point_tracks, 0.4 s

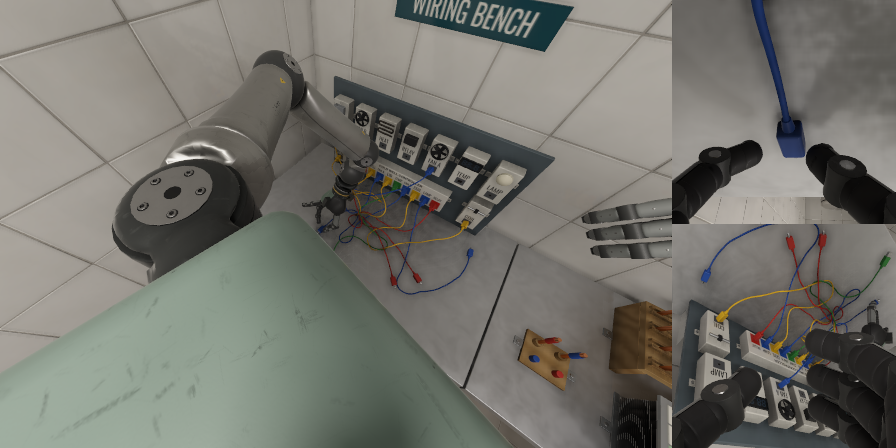R 391 12 316, -25 17 95, -96 7 -26, 27, tips 0 -23 145, 23 21 146, 0 21 146, -23 21 146. L -49 1 823, -42 69 59, 58 70 -41, 26, tips 0 23 145, 23 -103 129, 0 -21 146, -23 -101 131. Base. Camera 1572, 0 -54 -84
0: (802.2, 213.5, 0.202)
1: (622.6, 230.1, 0.322)
2: (601.4, 232.9, 0.310)
3: (0.000, -0.023, 0.145)
4: (0.023, 0.021, 0.146)
5: (0.000, 0.021, 0.146)
6: (-0.023, 0.021, 0.146)
10: (335.4, 198.6, 0.752)
11: (325.1, 227.7, 0.814)
12: (318.3, 218.9, 0.832)
13: (0.000, 0.023, 0.145)
14: (0.023, -0.103, 0.129)
15: (0.000, -0.021, 0.146)
16: (-0.023, -0.101, 0.131)
base: (0.000, 0.000, 0.000)

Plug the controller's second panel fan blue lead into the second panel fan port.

0: (803.1, 214.0, 0.202)
1: (623.2, 230.4, 0.323)
2: (602.1, 233.1, 0.310)
3: (0.000, -0.023, 0.144)
4: (0.023, 0.022, 0.146)
5: (0.000, 0.022, 0.146)
6: (-0.023, 0.022, 0.146)
10: (335.5, 200.8, 0.762)
11: (324.8, 228.6, 0.825)
12: (319.2, 221.3, 0.841)
13: (0.000, 0.019, 0.145)
14: (0.023, -0.102, 0.129)
15: (0.000, -0.017, 0.146)
16: (-0.023, -0.103, 0.129)
